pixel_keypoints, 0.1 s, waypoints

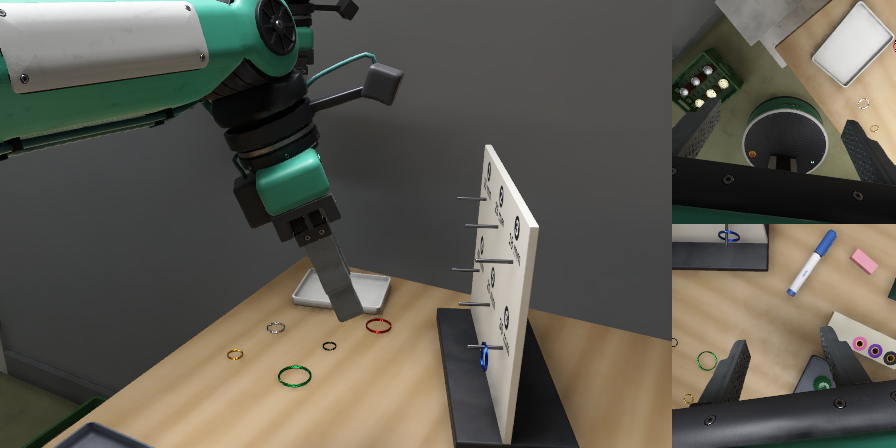R 4 49 529, 37 86 35, 12 33 -94, 64. L -67 -171 956, -1 93 37, 24 37 -90, 110. Camera 452, 0 -93 -37

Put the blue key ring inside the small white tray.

R460427557520576537531631560 L453204500463342500448316500
